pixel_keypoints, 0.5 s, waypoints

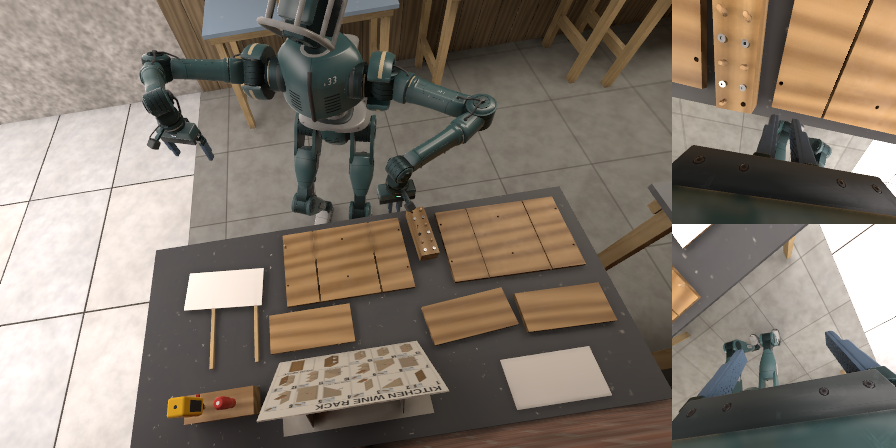R -454 -223 1101, 9 48 87, -97 -15 18, 110. L 193 -53 1154, 7 49 87, -99 16 -1, 17. Base. Camera 1105, -8 -48 -87

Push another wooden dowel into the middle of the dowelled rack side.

R339353500 L589436513579468512589466512
